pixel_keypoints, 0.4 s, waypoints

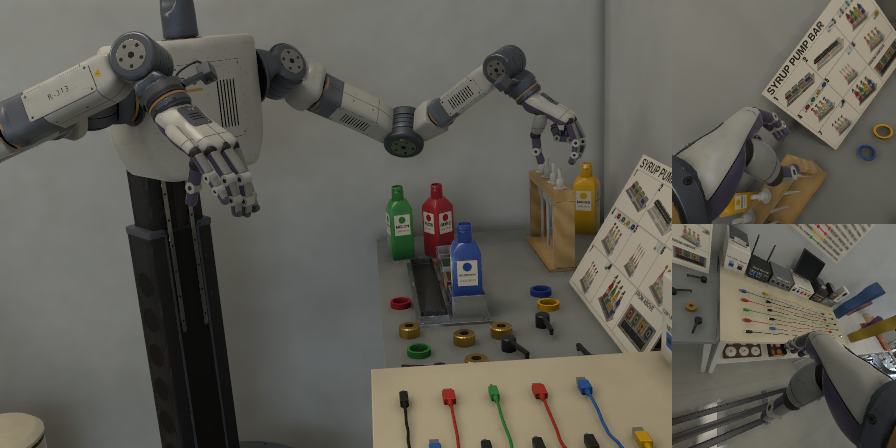R -161 -31 1077, 9 96 26, 79 9 -61, 96, tips 15 -12 123, 21 106 124, 4 106 125, -13 107 122, -28 104 102. L 458 -138 1618, 9 96 26, -90 -3 43, 48, tips 15 -16 125, 24 -79 125, 6 -79 125, -10 -40 65, -21 -39 59. Base. Camera 587, -9 -96 -26

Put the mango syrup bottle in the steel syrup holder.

R373336500t500500500i500500500m500500500r500500500l500500500 L736301575721383569756380578t500505500i500498500m500497500r500500501l500500500 B500500500
